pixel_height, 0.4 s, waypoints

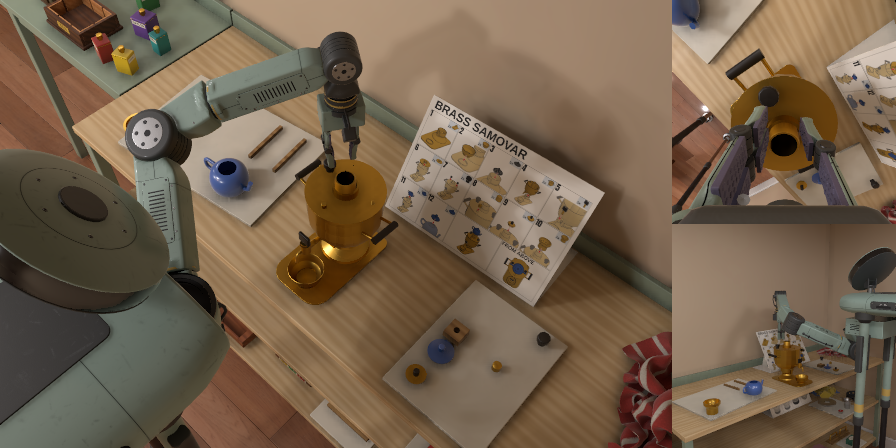R 2 1031 920, 0 100 0, 98 0 20, 35. Base. Camera 1311, -1 81 58, 100 1 0

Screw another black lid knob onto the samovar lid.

R408191271501450500503 B500500500
